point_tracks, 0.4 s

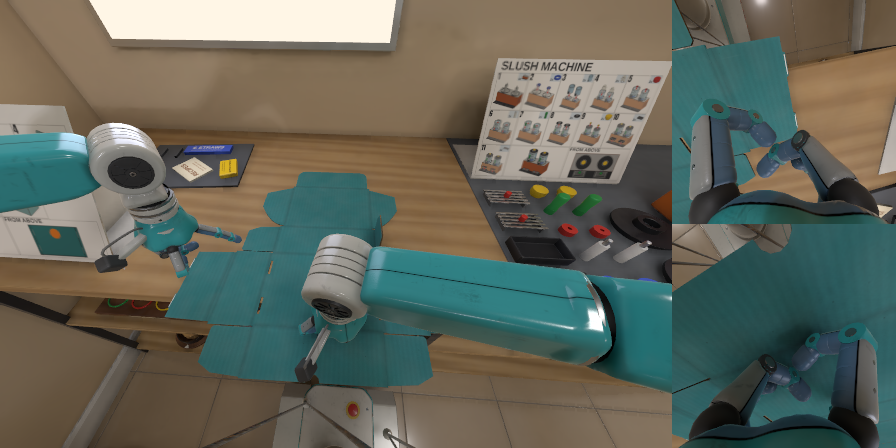R 3 183 409, -1 60 80, -28 -77 57, 61, tips 0 23 85, 19 0 91, 0 98 107, -19 0 91. L -288 69 429, -13 70 70, -85 29 -45, 61, tips 0 -23 85, 19 0 91, 0 -98 107, -20 0 91. Base. Head 4 49. Camera 1221, 0 -65 -76
0: (338.0, 302.8, 0.313)
1: (343.3, 347.8, 0.385)
2: (330.4, 301.8, 0.432)
3: (0.000, 0.023, 0.085)
4: (0.019, 0.000, 0.091)
5: (0.000, 0.098, 0.107)
6: (-0.019, 0.000, 0.091)
10: (158.2, 213.2, 0.345)
11: (159.3, 267.0, 0.411)
12: (207.7, 251.9, 0.447)
13: (0.000, -0.023, 0.085)
14: (0.019, 0.000, 0.091)
15: (0.000, -0.098, 0.107)
16: (-0.020, 0.000, 0.091)
base: (0.000, 0.000, 0.000)
head: (0.067, 0.858)

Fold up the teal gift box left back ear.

0: (338.6, 316.7, 0.314)
1: (344.1, 348.7, 0.399)
2: (331.3, 304.5, 0.437)
3: (0.000, 0.024, 0.085)
4: (0.020, 0.000, 0.091)
5: (0.000, 0.097, 0.107)
6: (-0.020, 0.000, 0.091)
10: (162.8, 196.3, 0.379)
11: (162.9, 242.5, 0.454)
12: (207.5, 237.8, 0.478)
13: (0.000, -0.024, 0.086)
15: (0.000, -0.097, 0.107)
16: (-0.019, 0.000, 0.090)
head: (0.069, 0.856)
